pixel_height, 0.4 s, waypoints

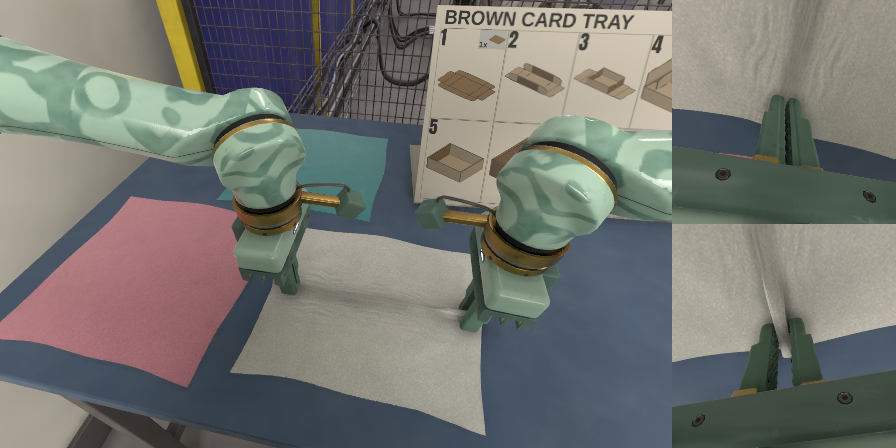R 164 361 213, -6 100 1, 21 0 98, 12. L -61 361 261, 5 100 0, -21 1 -98, 2. Base. Head 12 44. Camera 374, 0 70 72, 100 0 0

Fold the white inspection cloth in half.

R469314013500500500496 L289281013500500500501 B500500500
